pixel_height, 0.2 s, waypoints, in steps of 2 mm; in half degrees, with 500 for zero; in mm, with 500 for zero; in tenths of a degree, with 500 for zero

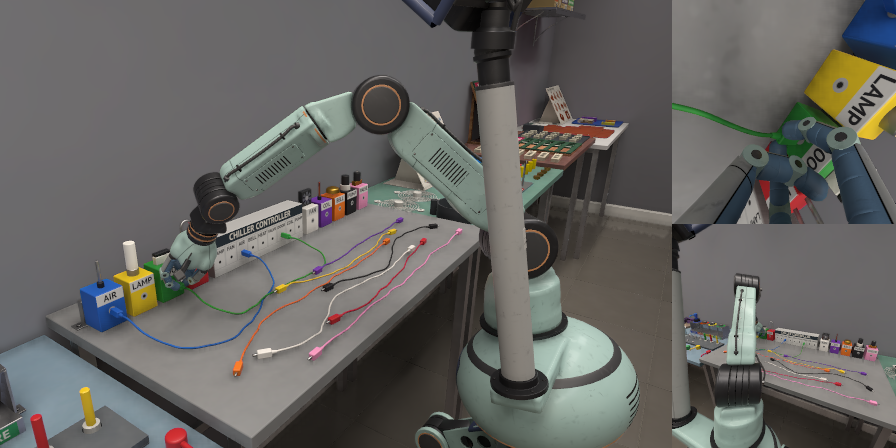R -333 490 962, -43 86 27, -71 -51 48, 19, tips 0 29 101, 12 0 142, -12 -1 142. Base. Camera 1354, 0 34 94, 100 -1 0

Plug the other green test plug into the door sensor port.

R179283432500500500485t500500500i482499491m518500491 B500500500
